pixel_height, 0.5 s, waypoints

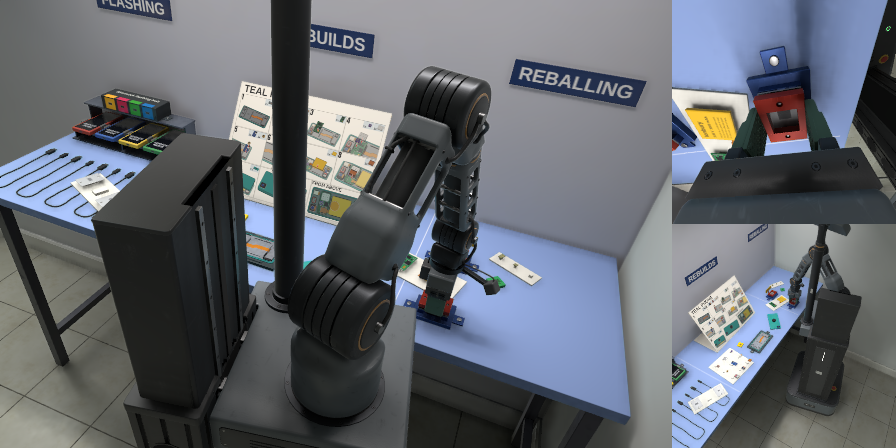R 269 749 786, 0 100 0, -38 0 -92, 48. Base. Camera 790, 4 58 81, 100 -6 0

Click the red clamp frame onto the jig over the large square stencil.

R435306020499500501490 B501500499
